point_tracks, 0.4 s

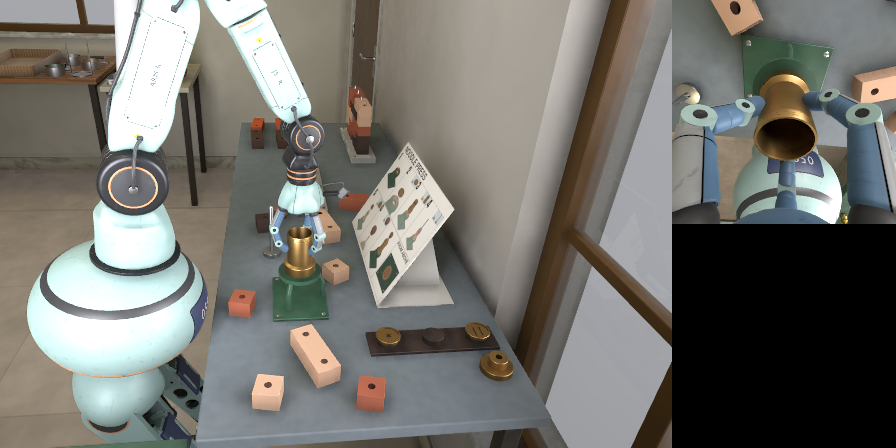R -76 42 1117, -5 88 48, -28 45 -85, 47, tips 0 -29 144, 29 12 145, -26 21 145. Base. Camera 728, 4 -87 -48
0: (300.5, 192.1, 1.060)
1: (304.8, 235.0, 1.146)
2: (294.5, 250.0, 1.089)
3: (0.000, -0.029, 0.144)
4: (0.029, 0.012, 0.145)
5: (-0.026, 0.021, 0.145)
base: (0.000, 0.000, 0.000)

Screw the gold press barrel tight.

0: (300.5, 191.0, 1.059)
1: (305.0, 233.8, 1.146)
2: (295.0, 249.1, 1.088)
3: (0.000, -0.032, 0.145)
4: (0.031, 0.012, 0.145)
5: (-0.028, 0.022, 0.146)
